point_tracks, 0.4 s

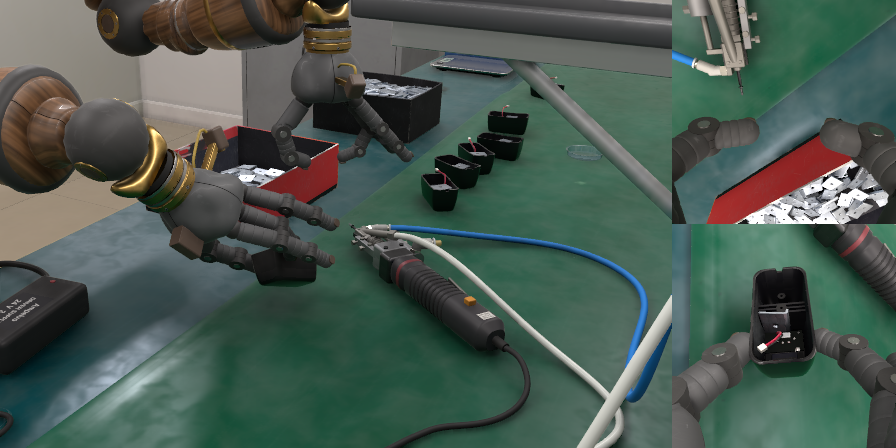R -75 36 876, 59 49 64, 80 -26 -54, 34, tips 0 -27 145, 23 79 145, 0 24 146, -23 78 145. L -12 -78 1017, -1 94 35, -95 10 -31, 36, tips 0 31 132, 23 -102 130, 0 -22 130, -23 -102 130. Camera 447, 3 -92 -39
0: (192.2, 200.9, 0.798)
1: (249.9, 260.8, 0.890)
2: (286.4, 249.5, 0.861)
3: (0.000, -0.027, 0.145)
4: (0.023, 0.079, 0.145)
5: (0.000, 0.024, 0.146)
6: (-0.023, 0.078, 0.145)
10: (326.4, 70.4, 0.976)
11: (305.3, 165.0, 1.008)
12: (346.1, 161.6, 1.026)
13: (0.000, 0.031, 0.132)
14: (0.023, -0.102, 0.130)
15: (0.000, -0.022, 0.130)
16: (-0.023, -0.102, 0.130)

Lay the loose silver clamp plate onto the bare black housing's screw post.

0: (185.4, 219.3, 0.808)
1: (268.1, 272.8, 0.878)
2: (287.1, 245.6, 0.869)
3: (0.000, -0.015, 0.141)
4: (0.023, 0.078, 0.145)
5: (0.000, 0.005, 0.140)
10: (326.1, 70.3, 0.975)
11: (306.1, 164.9, 1.009)
12: (344.9, 161.6, 1.025)
13: (0.000, 0.026, 0.129)
14: (0.023, -0.101, 0.130)
15: (0.000, -0.024, 0.130)
16: (-0.023, -0.103, 0.128)
